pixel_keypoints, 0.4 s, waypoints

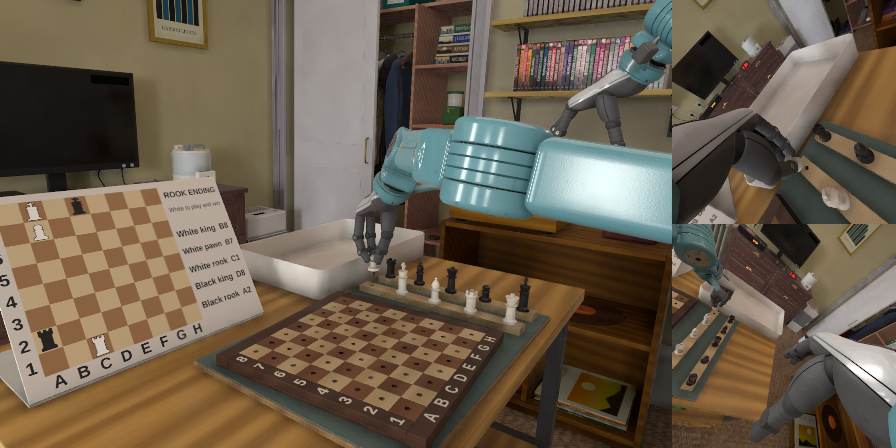R 416 -117 788, -2 98 22, -53 -19 83, 96, tips 15 -12 123, 21 106 124, 4 106 125. L 70 58 873, -2 98 22, 53 20 -82, 4, tips 15 -35 124, 21 -55 125, 4 -53 125. Base. Camera 325, 2 -98 -22

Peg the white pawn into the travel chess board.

R756283500 L533454463533555466527551462t502492498i499505498m500502499 B500500500
